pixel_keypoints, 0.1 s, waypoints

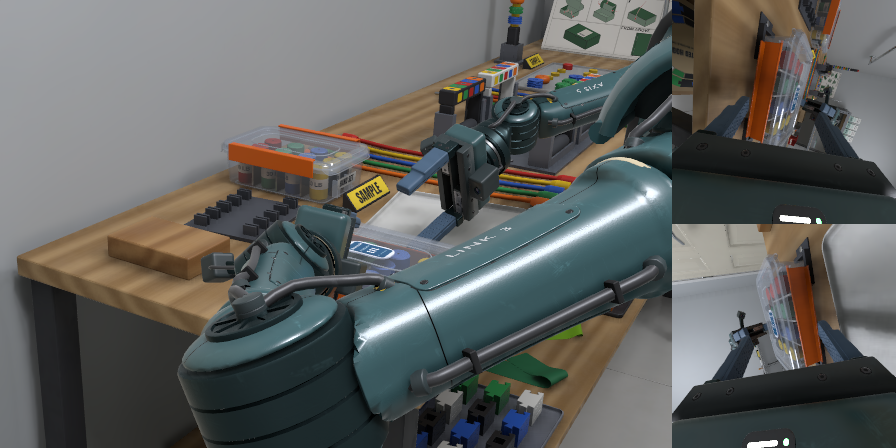R 94 -9 1090, -67 58 -46, 17 73 66, 90. L 1 47 938, 22 6 97, 23 -97 0, 93. Base. Camera 1213, 4 -93 -36

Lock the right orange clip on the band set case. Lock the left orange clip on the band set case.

R618426497551457497562556497 L467569533508494529484646529 B500500500
